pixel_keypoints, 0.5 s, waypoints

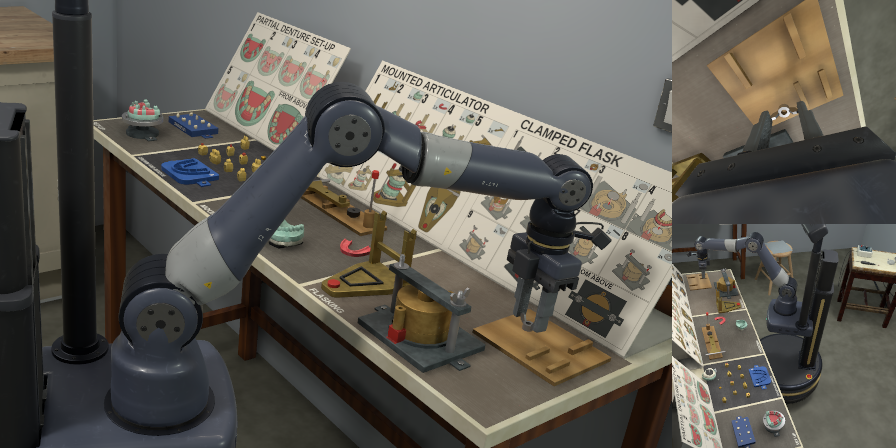R 303 143 1305, -11 91 40, 45 41 -79, 39. Base. Camera 690, 10 -91 -41

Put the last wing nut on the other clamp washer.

R616430503604532492605540514 B500500500
